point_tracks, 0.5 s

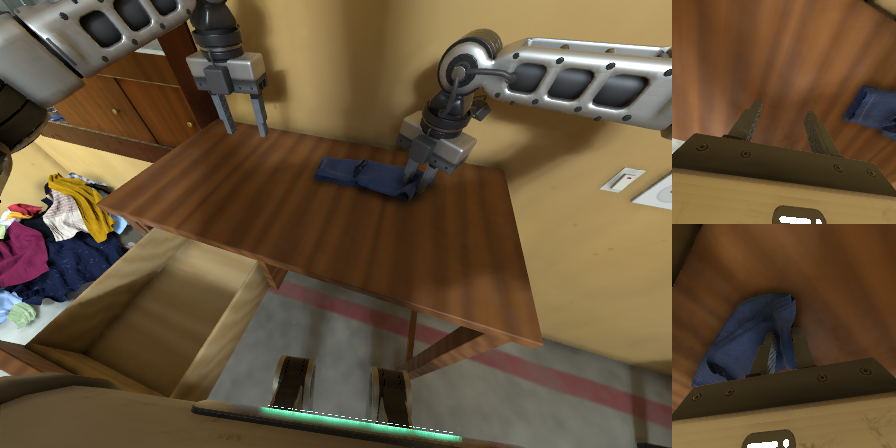R 159 -82 454, -5 59 81, 67 62 -41, 23. L -180 -195 453, 0 64 77, 98 14 -11, 60. Base. Camera 1095, 0 -64 -77
0: (438.6, 127.3, 0.357)
1: (405.0, 176.9, 0.462)
2: (422.1, 188.5, 0.445)
10: (223.1, 54.3, 0.360)
11: (264.6, 128.4, 0.448)
12: (227.4, 124.9, 0.457)
base: (0.000, 0.000, 0.000)

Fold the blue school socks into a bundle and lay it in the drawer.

0: (429.5, 129.0, 0.369)
1: (403.1, 180.0, 0.470)
2: (412.1, 186.0, 0.460)
10: (223.5, 54.3, 0.361)
11: (264.9, 128.4, 0.448)
12: (227.7, 124.9, 0.458)
